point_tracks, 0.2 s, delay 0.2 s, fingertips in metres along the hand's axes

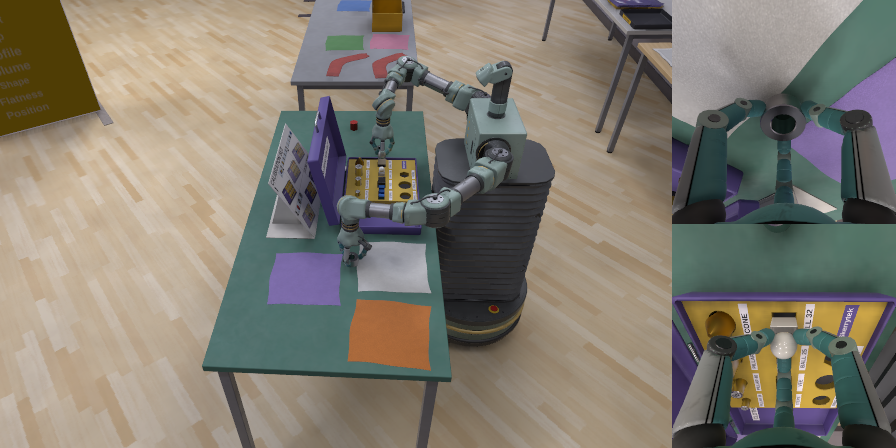R 204 -313 2271, 3 75 66, 83 35 -44, 25, tips 0 -21 146, 17 10 146, -18 11 146. L 55 123 1877, 4 75 66, -33 63 -70, 46, tips 0 30 146, 27 -16 146, -27 -15 146. Base. Camera 1354, -4 -75 -66
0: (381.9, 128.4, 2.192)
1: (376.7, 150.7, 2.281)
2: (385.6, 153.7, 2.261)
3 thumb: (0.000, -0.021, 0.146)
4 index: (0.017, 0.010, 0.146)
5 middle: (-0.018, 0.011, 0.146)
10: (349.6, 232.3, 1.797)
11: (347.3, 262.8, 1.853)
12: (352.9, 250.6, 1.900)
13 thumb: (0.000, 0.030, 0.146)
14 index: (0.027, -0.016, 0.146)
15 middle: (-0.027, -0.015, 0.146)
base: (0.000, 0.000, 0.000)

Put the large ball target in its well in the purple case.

0: (382.0, 129.8, 2.198)
1: (378.2, 152.4, 2.283)
2: (384.3, 154.4, 2.270)
3 thumb: (0.000, -0.007, 0.140)
4 index: (-0.001, 0.000, 0.136)
5 middle: (0.000, 0.000, 0.135)
10: (349.6, 232.2, 1.797)
11: (347.9, 261.3, 1.858)
12: (352.3, 251.8, 1.894)
13 thumb: (0.000, 0.013, 0.140)
14 index: (0.006, -0.003, 0.135)
15 middle: (-0.005, -0.003, 0.136)
